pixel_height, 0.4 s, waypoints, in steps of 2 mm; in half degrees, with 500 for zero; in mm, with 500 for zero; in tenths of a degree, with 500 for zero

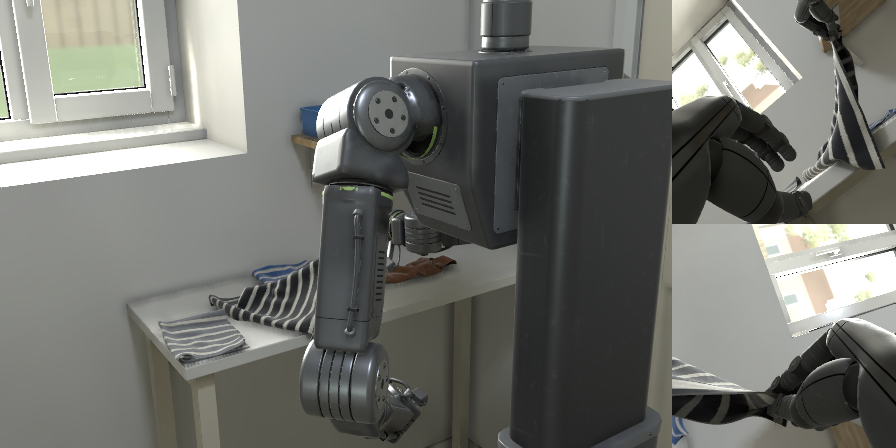R 20 441 1424, -28 55 78, -74 -65 19, 0, tips 10 36 104, 17 40 105, 1 41 107, -10 38 102, -23 40 92. L -9 603 1169, -38 50 78, 22 87 -44, 26, tips 12 -20 104, 17 -58 105, 3 -58 105, -11 -59 102, -23 -60 92. Base. Camera 1420, -1 29 96, 100 3 0

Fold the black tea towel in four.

R362242473493501514500t506522490i498487494m502491495r500500500l500501500 L341359408500500500501t500500500i500500500m500500500r500500500l500501500 B500500500
